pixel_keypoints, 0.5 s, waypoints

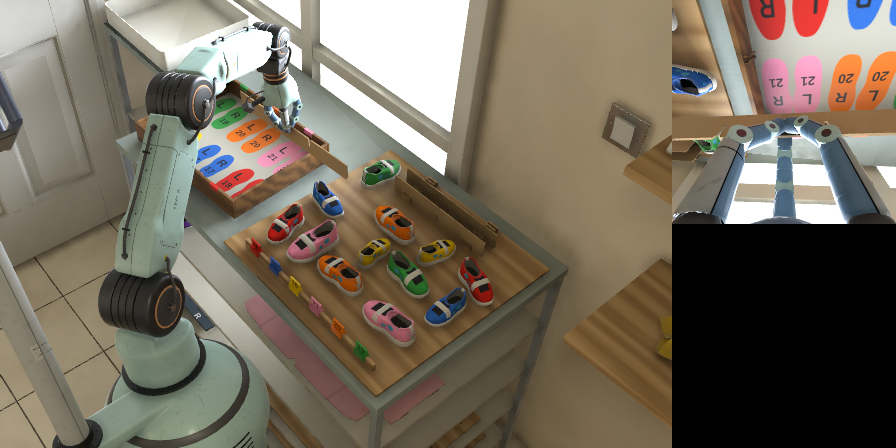R -121 -239 1912, 10 66 75, -16 -73 66, 0, tips 0 -5 146, 6 3 145, -8 6 146. Base. Camera 2144, 1 -70 -71

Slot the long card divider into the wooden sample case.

R394273521401341514400327521t500519488i477487482m525485481 B500500500
